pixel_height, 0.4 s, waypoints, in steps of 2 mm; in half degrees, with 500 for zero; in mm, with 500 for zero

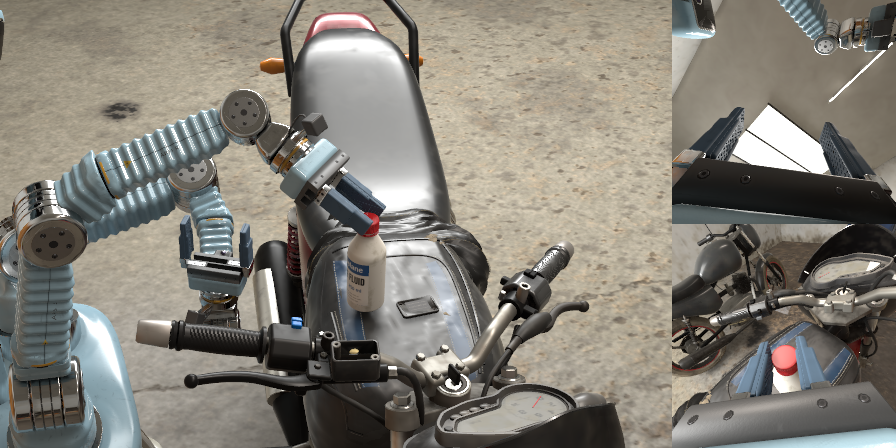R 58 908 1286, 78 46 -42, -47 0 -88, 31. L -190 1122 1545, 0 -100 0, 98 0 -21, 94. Camera 1961, 1 58 81, 100 -1 0

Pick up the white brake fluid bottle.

R296168530500464500471 L214228420
